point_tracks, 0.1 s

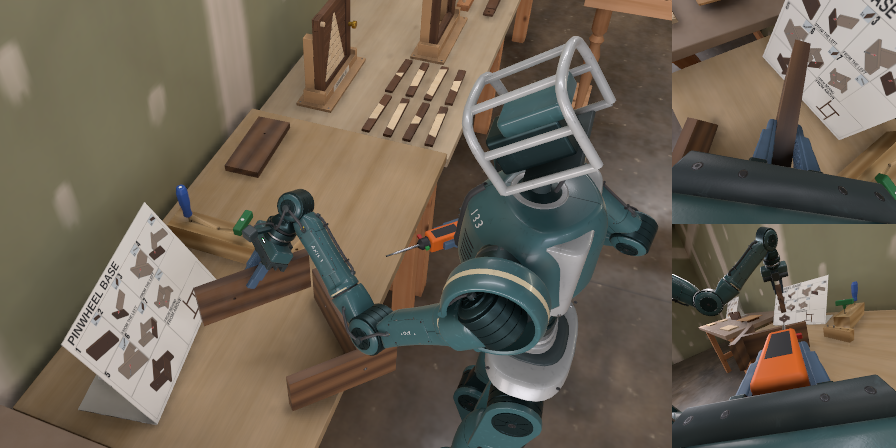R 263 33 1765, -92 29 -25, -39 -65 66, 42. L -188 119 1574, -50 76 42, -43 -64 64, 22. Base. Camera 2240, -2 -71 -71
0: (484.7, 222.3, 1.796)
1: (448.4, 245.0, 1.745)
2: (436.2, 228.4, 1.786)
10: (274.9, 236.1, 1.524)
11: (245.9, 270.7, 1.588)
12: (252.6, 283.7, 1.561)
base: (0.000, 0.000, 0.000)

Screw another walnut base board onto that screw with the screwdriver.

0: (472.4, 232.8, 1.800)
1: (435.3, 254.7, 1.752)
2: (425.1, 240.7, 1.786)
10: (278.3, 248.9, 1.555)
11: (251.7, 285.6, 1.612)
12: (254.9, 292.1, 1.598)
